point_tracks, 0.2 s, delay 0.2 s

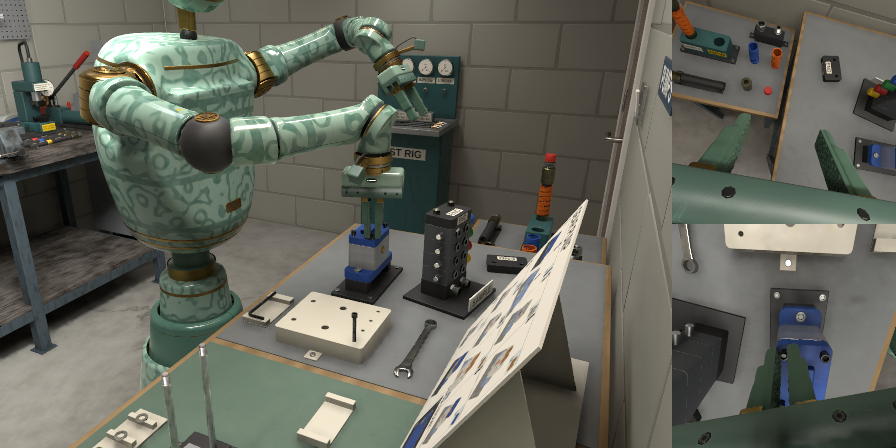R 70 13 1026, 2 94 35, -98 -4 17, 9. L 196 -266 1293, 52 85 5, -44 31 -84, 67. Base. Camera 506, 0 -93 -35
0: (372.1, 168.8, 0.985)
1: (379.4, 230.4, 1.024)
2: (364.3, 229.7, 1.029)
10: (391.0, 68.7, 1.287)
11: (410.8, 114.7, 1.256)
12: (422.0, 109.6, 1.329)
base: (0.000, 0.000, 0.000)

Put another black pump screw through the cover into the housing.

0: (372.2, 169.5, 0.986)
1: (382.9, 231.3, 1.024)
2: (360.0, 230.1, 1.031)
base: (0.000, 0.000, 0.001)
